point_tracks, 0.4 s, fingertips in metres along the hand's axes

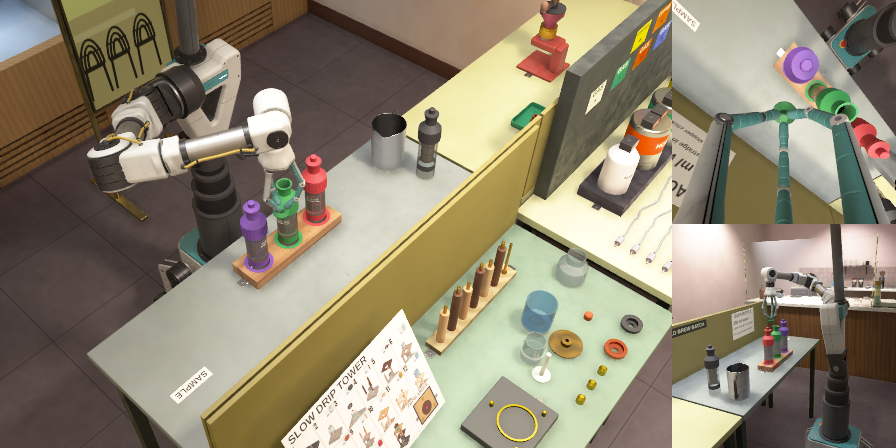R -136 -47 1771, 1 69 73, 46 -65 61, 12, tips 0 -13 199, 10 6 199, -11 6 199. Base. Camera 1546, -1 -68 -73
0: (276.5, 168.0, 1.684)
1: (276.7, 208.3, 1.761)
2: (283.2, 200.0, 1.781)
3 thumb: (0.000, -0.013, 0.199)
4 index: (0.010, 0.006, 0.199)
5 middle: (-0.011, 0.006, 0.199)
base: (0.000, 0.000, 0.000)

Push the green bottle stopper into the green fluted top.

0: (278.5, 132.5, 1.735)
1: (279.7, 171.5, 1.817)
2: (283.6, 166.7, 1.829)
3 thumb: (0.000, -0.007, 0.197)
4 index: (0.005, 0.002, 0.197)
5 middle: (-0.004, 0.000, 0.196)
